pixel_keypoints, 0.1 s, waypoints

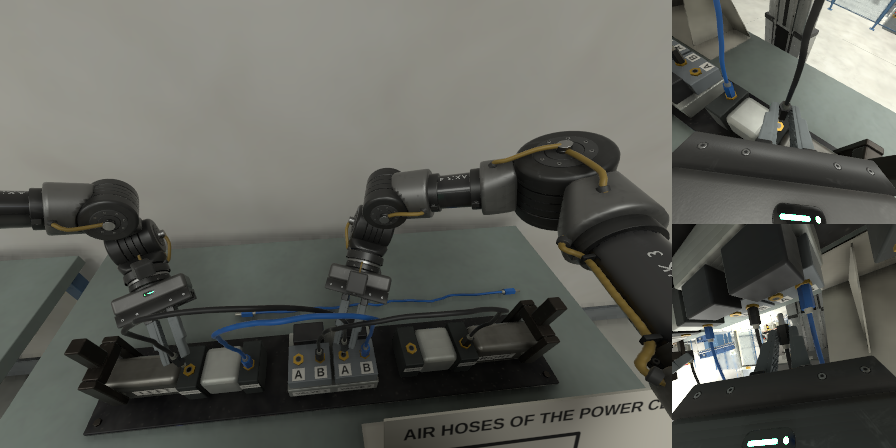R 17 200 479, -25 94 -24, 96 21 -21, 16. L -270 217 458, 44 88 -19, -86 36 -35, 16. Base. Camera 617, 0 -72 -70

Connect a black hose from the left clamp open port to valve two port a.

R525570506503666503515671510 L317595502334697510346688498 B500500500
